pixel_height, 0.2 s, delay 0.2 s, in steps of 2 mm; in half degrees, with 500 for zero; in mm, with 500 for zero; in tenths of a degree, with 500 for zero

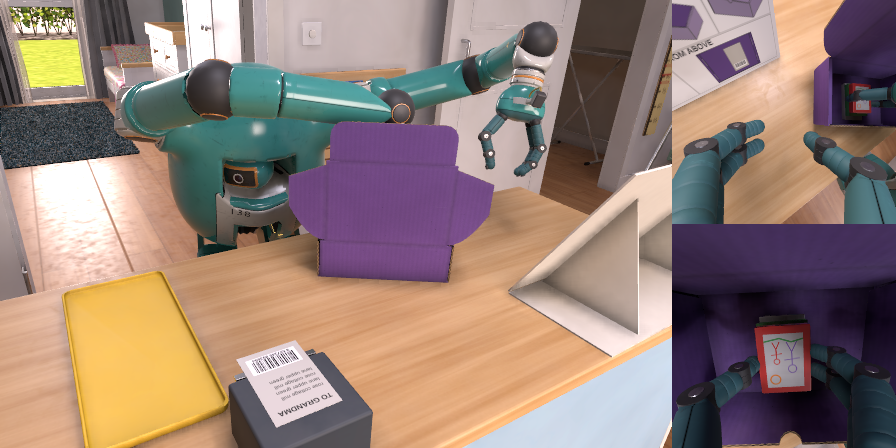R 105 422 853, 0 100 -7, -100 0 4, 50, tips 0 -33 145, 12 34 146, -12 34 146. L 336 297 923, -18 93 -33, -98 -17 6, 42, tips 0 30 146, 12 -29 146, -12 -29 146. Base. Camera 1269, 1 42 91, 100 -3 0

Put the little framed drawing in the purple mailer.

R384236423500500500505t500497500i500503500m500503500 L506164486500500500501t500500500i500499500m500499500 B500500500
